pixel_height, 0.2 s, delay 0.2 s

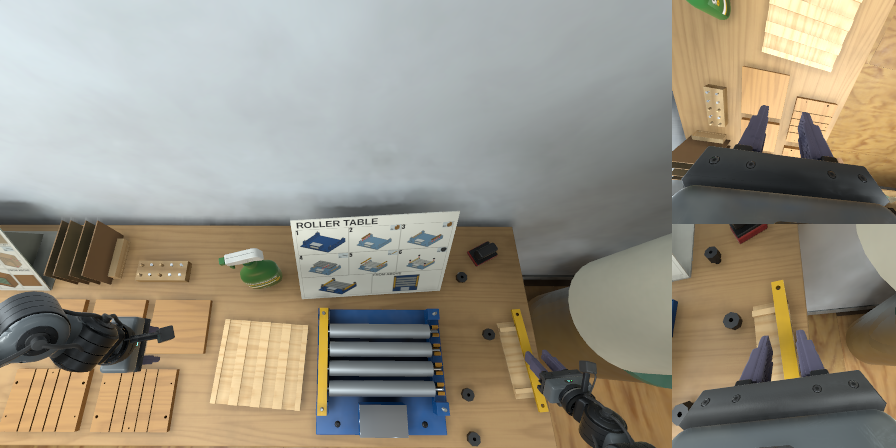R 539 946 -13, -6 77 64, 100 0 8, 35. L -391 748 14, -1 100 0, 0 0 -100, 43. Base. Head 0 69. Camera 1011, 0 93 36, 100 0 0

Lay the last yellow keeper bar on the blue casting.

R531356037 L152345263
